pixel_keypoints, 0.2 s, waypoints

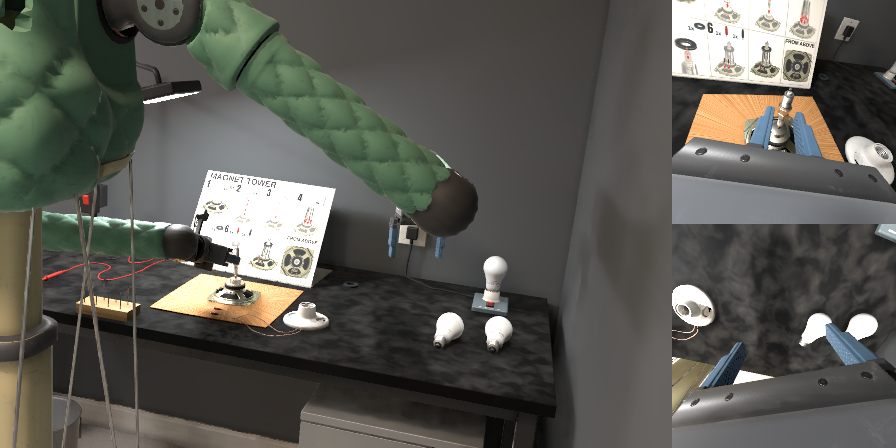R 194 69 1753, -8 97 23, 97 2 26, 110. L -273 89 1855, 45 22 87, 85 19 -49, 28. Base. Camera 659, 8 -97 -23

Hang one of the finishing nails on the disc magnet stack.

R584469499 L355531486389554487375548487 B500500500
